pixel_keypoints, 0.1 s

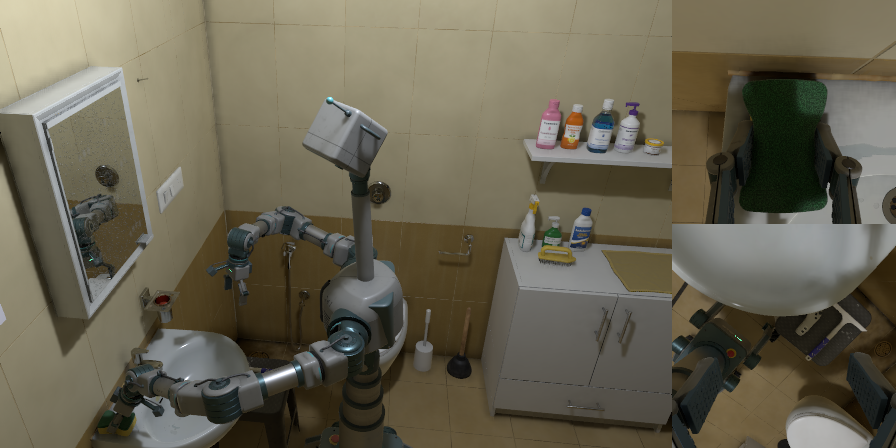R -341 246 1831, -15 90 40, -60 -41 69, 96. L -657 591 1626, -50 72 47, 12 -48 87, 46. Base. Camera 2162, 1 -87 -50

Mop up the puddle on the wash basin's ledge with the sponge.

R401561500 L292760501284783498275805503 B500500500
